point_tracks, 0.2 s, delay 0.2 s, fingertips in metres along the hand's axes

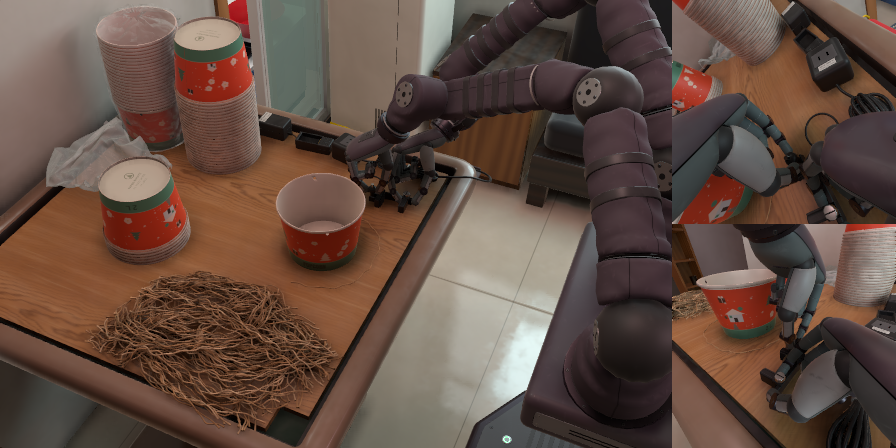R 145 -54 1594, -15 99 5, -99 -15 -1, 7, tips 15 26 139, 15 58 140, 7 38 65, -9 37 57, -23 36 52. L 74 -75 1589, 9 80 59, 93 14 -33, 2, tips 15 -29 139, 15 -56 140, 7 -35 73, -9 -33 64, -22 -33 58. Camera 1070, -2 -73 -68
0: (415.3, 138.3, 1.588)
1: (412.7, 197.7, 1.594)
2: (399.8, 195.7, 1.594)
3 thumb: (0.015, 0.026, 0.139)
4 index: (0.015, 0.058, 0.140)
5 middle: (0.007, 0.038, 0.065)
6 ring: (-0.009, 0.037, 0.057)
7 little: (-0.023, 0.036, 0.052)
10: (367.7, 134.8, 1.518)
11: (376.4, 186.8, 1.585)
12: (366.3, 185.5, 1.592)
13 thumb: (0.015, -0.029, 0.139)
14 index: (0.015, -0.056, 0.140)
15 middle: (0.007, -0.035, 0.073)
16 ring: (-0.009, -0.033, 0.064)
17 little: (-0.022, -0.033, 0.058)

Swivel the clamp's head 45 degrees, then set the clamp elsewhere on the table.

0: (418.6, 139.8, 1.589)
1: (414.4, 198.8, 1.595)
2: (404.7, 197.4, 1.594)
3 thumb: (0.016, 0.040, 0.136)
4 index: (0.017, 0.044, 0.135)
6 ring: (-0.009, 0.037, 0.058)
7 little: (-0.023, 0.035, 0.052)
10: (363.9, 134.3, 1.520)
11: (372.4, 186.2, 1.587)
12: (363.1, 185.0, 1.593)
13 thumb: (0.016, -0.043, 0.135)
14 index: (0.017, -0.041, 0.134)
15 middle: (0.007, -0.036, 0.067)
16 ring: (-0.009, -0.034, 0.059)
17 little: (-0.022, -0.034, 0.053)
